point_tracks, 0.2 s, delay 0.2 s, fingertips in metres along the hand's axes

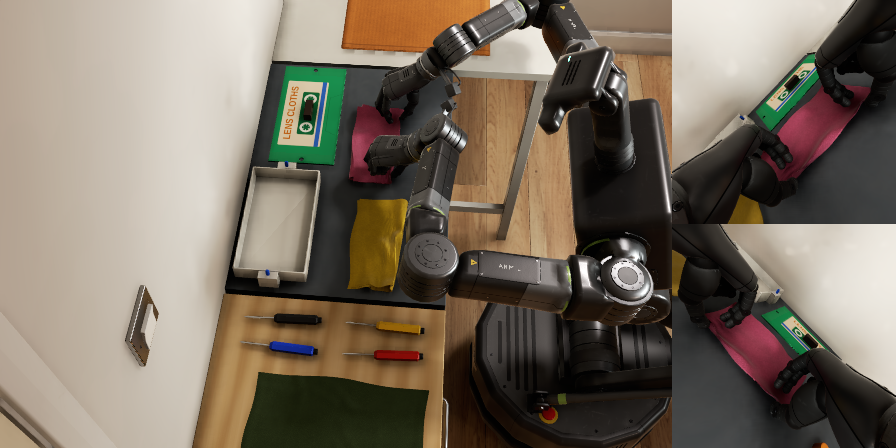R 136 -249 1811, -6 56 83, -99 7 -12, 17, tips 15 27 125, 24 59 126, 6 60 126, -10 41 65, -22 39 60. L 109 -119 1727, -5 51 86, 92 36 -16, 19, tips 16 -27 125, 24 -63 125, 6 -61 126, -10 -40 66, -21 -39 60. Base. Camera 1399, -4 -55 -84
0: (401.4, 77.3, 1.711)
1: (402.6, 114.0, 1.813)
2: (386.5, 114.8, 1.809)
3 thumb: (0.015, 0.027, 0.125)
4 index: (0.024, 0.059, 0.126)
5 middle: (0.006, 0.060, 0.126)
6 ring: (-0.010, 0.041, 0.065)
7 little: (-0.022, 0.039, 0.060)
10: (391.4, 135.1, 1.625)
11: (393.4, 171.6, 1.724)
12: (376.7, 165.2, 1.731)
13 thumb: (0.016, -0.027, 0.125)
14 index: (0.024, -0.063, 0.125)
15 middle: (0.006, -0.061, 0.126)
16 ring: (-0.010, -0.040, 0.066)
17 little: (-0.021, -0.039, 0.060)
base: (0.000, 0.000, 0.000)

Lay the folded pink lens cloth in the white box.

0: (396.1, 76.8, 1.714)
1: (395.9, 113.5, 1.815)
2: (386.8, 114.2, 1.813)
3 thumb: (0.015, 0.037, 0.124)
4 index: (0.024, 0.050, 0.125)
5 middle: (0.006, 0.052, 0.125)
7 little: (-0.021, 0.039, 0.059)
10: (385.6, 134.9, 1.627)
11: (386.4, 170.9, 1.726)
12: (376.3, 167.3, 1.731)
13 thumb: (0.015, -0.036, 0.124)
14 index: (0.024, -0.055, 0.125)
15 middle: (0.007, -0.051, 0.125)
17 little: (-0.021, -0.039, 0.059)
